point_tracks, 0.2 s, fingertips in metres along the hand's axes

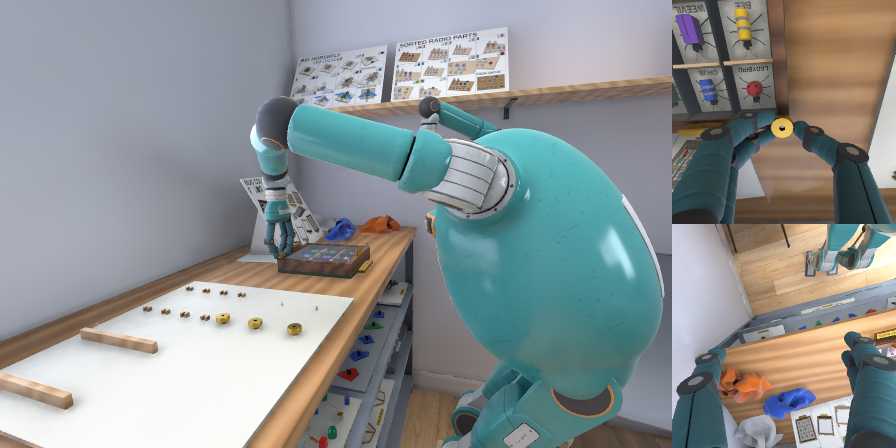R 324 -165 1173, 3 98 17, -52 16 -84, 126, tips 0 -75 146, 12 74 147, -12 74 147. L -158 78 946, 3 98 19, -44 18 -88, 18, tips 0 18 145, 12 -18 147, -12 -17 147. Base. Camera 299, -3 -98 -17
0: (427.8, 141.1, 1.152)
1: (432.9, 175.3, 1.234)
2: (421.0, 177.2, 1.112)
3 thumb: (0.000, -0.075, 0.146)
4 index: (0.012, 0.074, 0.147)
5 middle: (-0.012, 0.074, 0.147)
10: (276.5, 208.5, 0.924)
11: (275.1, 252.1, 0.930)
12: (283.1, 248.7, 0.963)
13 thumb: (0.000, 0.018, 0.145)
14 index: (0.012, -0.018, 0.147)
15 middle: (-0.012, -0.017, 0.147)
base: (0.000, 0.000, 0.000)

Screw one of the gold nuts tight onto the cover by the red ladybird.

0: (427.8, 141.0, 1.152)
1: (432.9, 175.2, 1.234)
2: (421.0, 177.1, 1.111)
10: (276.4, 208.7, 0.924)
11: (275.9, 251.4, 0.940)
12: (282.6, 249.8, 0.953)
13 thumb: (0.000, 0.004, 0.140)
14 index: (0.012, -0.006, 0.143)
15 middle: (-0.012, -0.006, 0.143)
